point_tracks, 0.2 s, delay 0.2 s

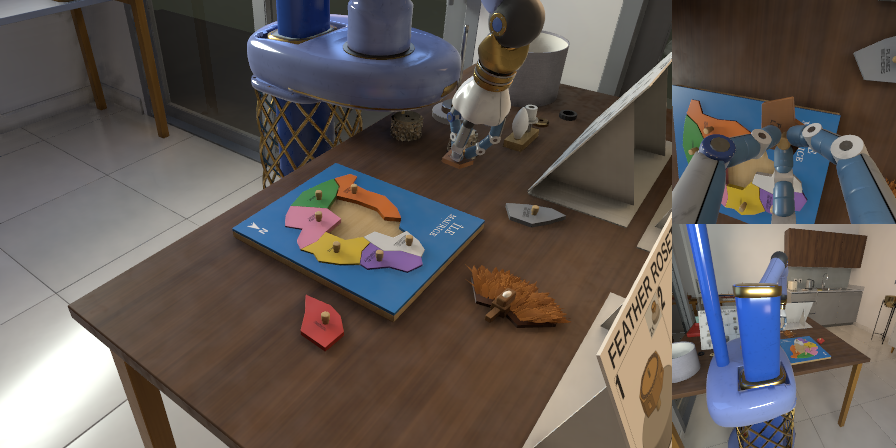R 219 -128 957, -12 61 78, 45 74 -51, 7, tips 0 -12 146, 10 6 146, -10 6 146. Base. Camera 602, 0 -81 -58
0: (484.0, 94.4, 0.863)
1: (456.7, 144.1, 0.964)
2: (465.6, 154.6, 0.950)
3: (0.000, -0.012, 0.146)
4: (0.010, 0.006, 0.146)
5: (-0.010, 0.006, 0.146)
base: (0.000, 0.000, 0.000)

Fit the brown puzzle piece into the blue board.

0: (434.8, 119.0, 0.838)
1: (411.0, 170.7, 0.934)
2: (418.3, 178.4, 0.924)
3: (0.000, -0.001, 0.141)
4: (-0.004, -0.002, 0.137)
5: (0.004, -0.003, 0.137)
